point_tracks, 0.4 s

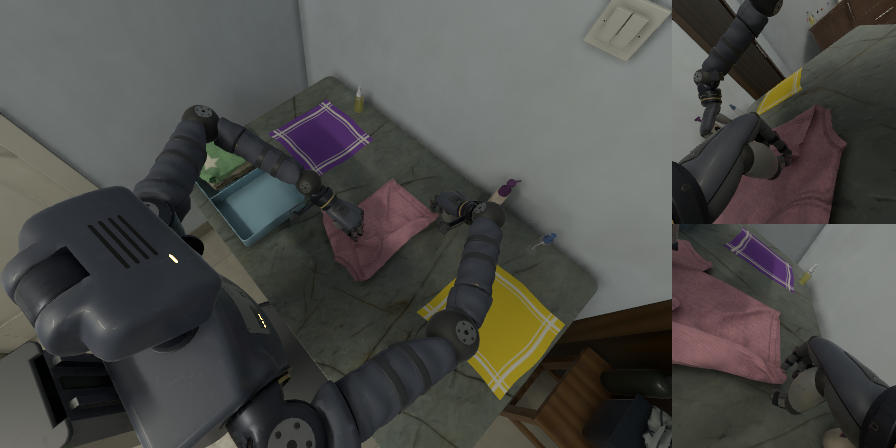R 314 -25 934, 0 40 92, -35 -86 37, 19, tips 15 23 124, 15 71 125, 7 43 74, -10 40 66, -22 39 59. L 56 43 919, 30 58 75, -77 -31 55, 0, tips 12 -42 123, 17 -51 125, 6 -45 63, -10 -43 56, -22 -42 51. Base. Camera 876, -2 -44 -90
0: (449.7, 196.5, 0.824)
1: (439.3, 220.3, 0.927)
2: (433.3, 209.7, 0.941)
3: (0.015, 0.023, 0.124)
4: (0.015, 0.071, 0.125)
5: (0.007, 0.043, 0.074)
6: (-0.010, 0.040, 0.066)
7: (-0.022, 0.039, 0.059)
10: (342.0, 213.1, 0.828)
11: (350.6, 236.0, 0.924)
12: (356.0, 238.2, 0.913)
13: (0.012, -0.042, 0.123)
14: (0.017, -0.051, 0.125)
15: (0.006, -0.045, 0.063)
16: (-0.010, -0.043, 0.056)
17: (-0.022, -0.042, 0.051)
base: (0.000, 0.000, 0.000)

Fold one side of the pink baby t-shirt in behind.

0: (448.8, 194.7, 0.825)
1: (438.4, 218.6, 0.928)
2: (432.7, 208.3, 0.942)
3: (0.016, 0.023, 0.124)
4: (0.015, 0.070, 0.125)
5: (0.007, 0.043, 0.075)
6: (-0.010, 0.040, 0.065)
13: (0.020, -0.074, 0.105)
14: (0.025, -0.015, 0.102)
16: (-0.010, -0.043, 0.055)
17: (-0.021, -0.041, 0.051)
